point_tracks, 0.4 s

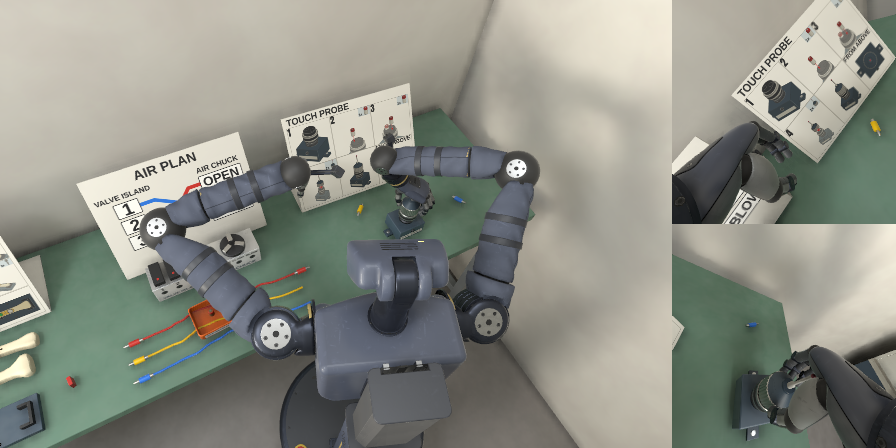R 216 -60 1294, -5 54 84, 100 7 2, 49, tips 15 16 124, 21 80 126, 4 80 126, -13 75 122, -27 76 109. L -97 -99 1223, -5 54 84, 9 84 -53, 23, tips 15 -28 124, 23 -65 126, 6 -66 126, -10 -41 66, -21 -39 60. Base. Camera 1170, 5 -54 -84
0: (418.3, 176.2, 1.194)
1: (397.8, 201.4, 1.294)
2: (421.4, 203.0, 1.295)
3: (0.015, 0.016, 0.124)
4: (0.021, 0.080, 0.126)
5: (0.004, 0.080, 0.126)
6: (-0.013, 0.075, 0.122)
7: (-0.027, 0.076, 0.109)
10: (298.7, 157.7, 1.123)
11: (299.8, 193.0, 1.212)
12: (299.1, 180.5, 1.235)
13: (0.015, -0.028, 0.124)
14: (0.023, -0.065, 0.126)
15: (0.006, -0.066, 0.126)
16: (-0.010, -0.041, 0.066)
17: (-0.021, -0.039, 0.060)
base: (0.000, 0.000, 0.000)

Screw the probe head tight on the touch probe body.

0: (418.9, 176.0, 1.195)
1: (403.3, 196.2, 1.305)
2: (416.7, 208.0, 1.285)
3: (0.017, 0.038, 0.120)
4: (0.020, 0.067, 0.124)
5: (0.004, 0.072, 0.124)
10: (299.0, 157.6, 1.122)
11: (300.0, 192.9, 1.212)
12: (299.3, 180.5, 1.234)
13: (0.015, -0.027, 0.124)
